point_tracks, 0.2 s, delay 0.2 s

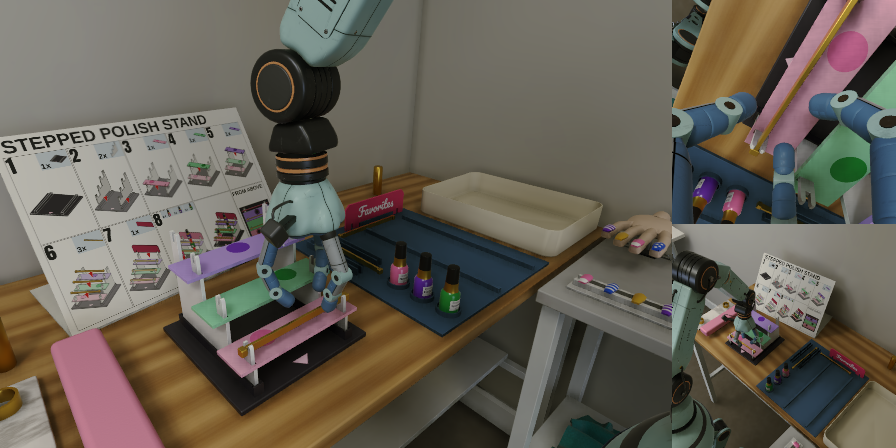R -32 87 536, 4 94 34, -69 -22 69, 44, tips 0 -31 146, 25 15 147, -25 15 147. Base. Camera 393, 1 -92 -40
0: (303.8, 201.3, 0.496)
1: (327.1, 299.7, 0.514)
2: (294.5, 283.2, 0.558)
3: (0.000, -0.031, 0.146)
4: (0.025, 0.015, 0.147)
5: (-0.025, 0.015, 0.147)
base: (0.000, 0.000, 0.000)

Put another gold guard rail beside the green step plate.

0: (335.9, 159.2, 0.508)
1: (371.3, 254.6, 0.539)
2: (301.0, 242.0, 0.572)
3: (0.000, -0.048, 0.146)
4: (0.042, 0.024, 0.146)
5: (-0.042, 0.024, 0.147)
